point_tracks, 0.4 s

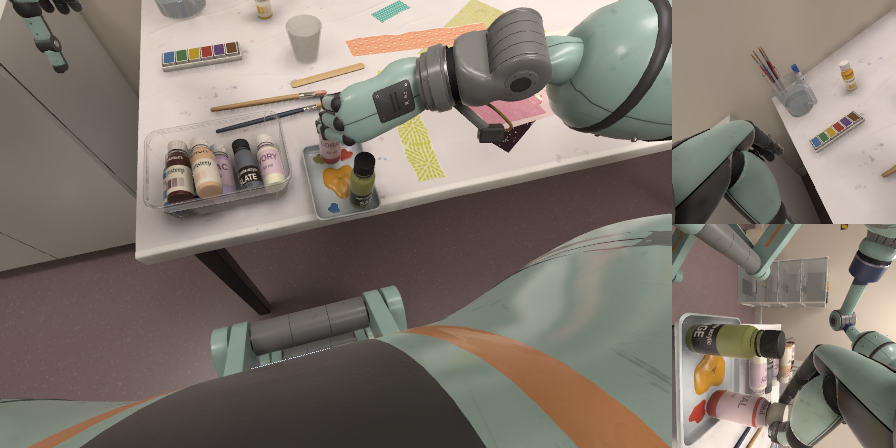R -4 -145 445, -50 -29 82, -79 55 -29, 11, tips 15 29 124, 15 64 126, 7 45 62, -10 43 56. L -335 -239 401, -1 44 90, 24 87 -43, 96, tips 15 12 123, 21 -106 124, 4 -106 125, -13 -107 122. Camera 436, 0 -44 -90
0: (387.9, 118.7, 0.346)
1: (341.2, 111.3, 0.449)
2: (323.3, 121.7, 0.440)
3: (0.015, 0.029, 0.124)
4: (0.015, 0.064, 0.126)
5: (0.007, 0.045, 0.062)
6: (-0.010, 0.043, 0.056)
10: (-36.8, -101.4, 0.293)
11: (56.4, 59.9, 0.376)
12: (67.5, 1.6, 0.426)
13: (0.015, 0.012, 0.123)
14: (0.021, -0.106, 0.124)
15: (0.004, -0.106, 0.125)
16: (-0.013, -0.107, 0.122)

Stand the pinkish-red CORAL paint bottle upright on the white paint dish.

0: (387.9, 118.6, 0.346)
1: (343.9, 109.6, 0.450)
2: (320.5, 123.2, 0.439)
3: (0.015, 0.021, 0.124)
4: (0.015, 0.072, 0.126)
5: (0.007, 0.044, 0.065)
6: (-0.010, 0.042, 0.058)
10: (-36.9, -101.4, 0.293)
11: (56.4, 59.9, 0.376)
12: (67.4, 1.5, 0.426)
